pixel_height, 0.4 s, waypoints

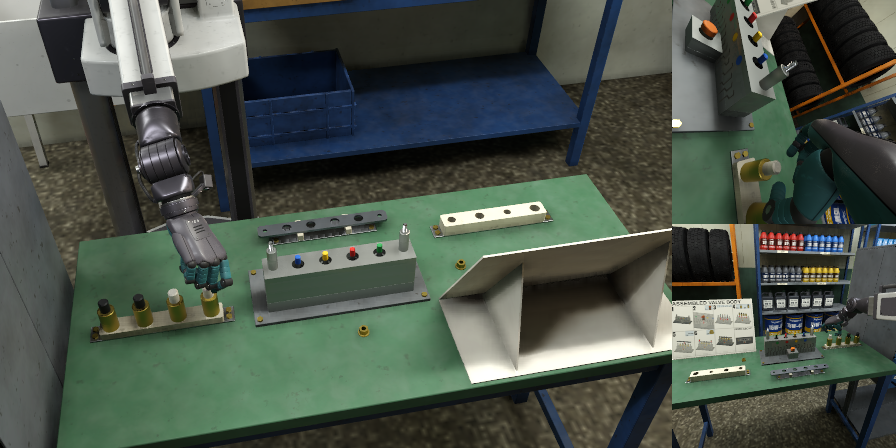R -246 927 849, -19 95 -24, 75 -1 -66, 19, tips 17 21 105, 17 75 105, 6 37 87, -9 32 79, -18 32 70. Base. Camera 1014, -1 68 74, 100 1 0

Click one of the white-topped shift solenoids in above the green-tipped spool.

R204294067500500500490t501506499i501490500m500500500r500500500l501500500
